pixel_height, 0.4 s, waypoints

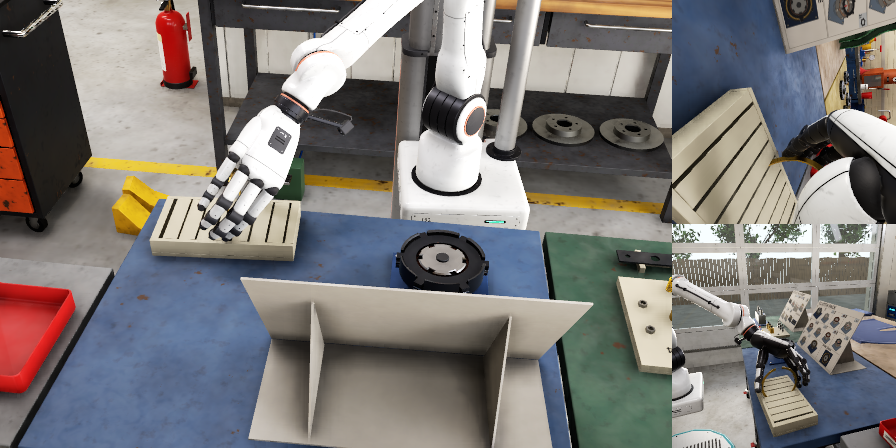R -184 776 1078, -64 76 12, -7 10 -99, 133, tips 21 -8 177, 30 139 178, 6 155 176, -19 153 169, -40 138 151. Base. Camera 850, 0 61 79, 100 -1 0

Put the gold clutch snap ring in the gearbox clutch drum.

R234179127500500500484t500513502i500487502m500500500r500500500l499503498 B500500500
